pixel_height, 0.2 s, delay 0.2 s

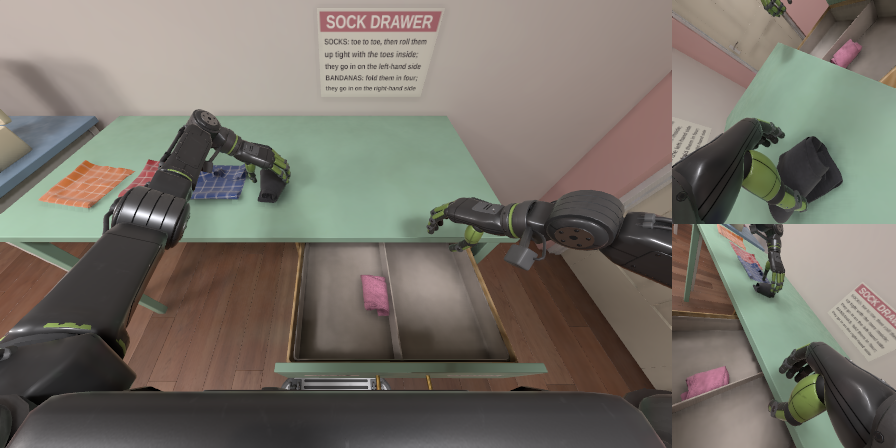R 242 417 286, -10 99 11, -62 -15 77, 42, tips 15 18 125, 21 76 125, 4 75 125, -13 76 122, -27 78 109. L -211 478 554, 8 97 21, -100 7 4, 91, tips 15 7 124, 21 -100 125, 4 -99 126, -13 -100 122, -28 -100 105. Base. Head 0 52. Camera 720, 0 79 61, 100 0 0

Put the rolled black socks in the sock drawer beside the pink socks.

R442238297500500500501t500499500i500500500m500500500r500501500l500501500 L270180237500500500499t500500500i500500500m500500500r500500500l500500500 B500500500
